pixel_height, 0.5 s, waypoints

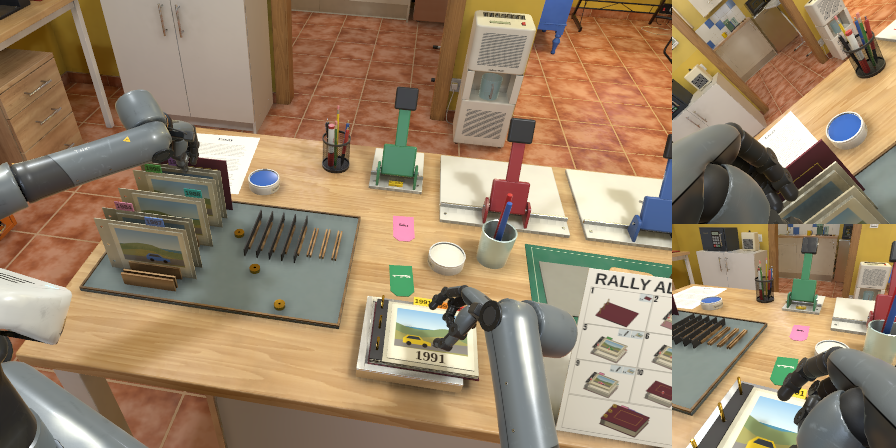R 205 735 577, -57 82 9, 16 1 99, 42, tips 17 9 120, 27 89 123, 6 47 99, -13 40 66. L -322 667 974, -1 100 7, -17 7 -98, 13, tips 17 -32 123, 25 -62 125, 6 -61 124, -13 -41 66. Base. Camera 870, 2 65 76, 100 -3 0

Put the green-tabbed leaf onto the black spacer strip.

R438324135500500500554t500478502i501517500m500559525r500500499 Lt500500500i500500500m500500500r500500500 B500500500
